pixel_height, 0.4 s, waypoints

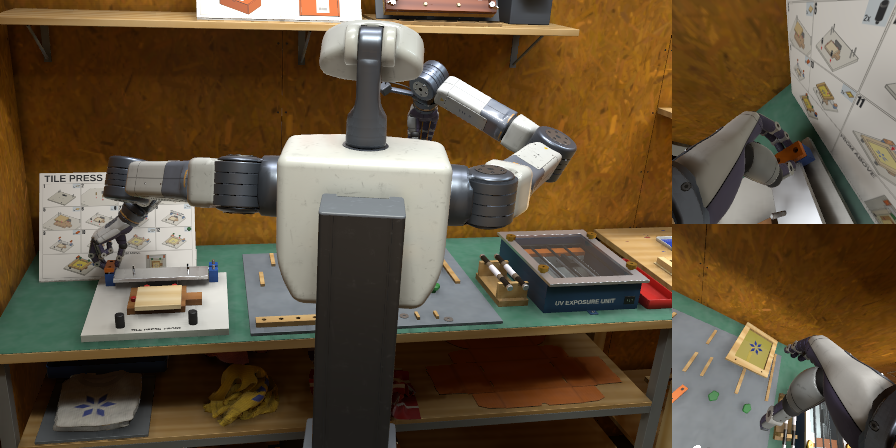R 216 463 1762, 0 100 0, 5 0 100, 96, tips 15 -12 123, 21 106 124, 4 106 125, -13 107 122, -28 104 102. L -573 793 1729, -1 100 -1, 98 1 17, 18, tips 15 -30 124, 23 -63 125, 6 -63 125, -10 -43 56, -22 -42 50. Base. Camera 869, 1 36 93, 100 -4 0

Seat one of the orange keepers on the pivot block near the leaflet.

R413149405 L109263071500500500485t504471489i498515495m499514494r500500500l501501500 B500500500
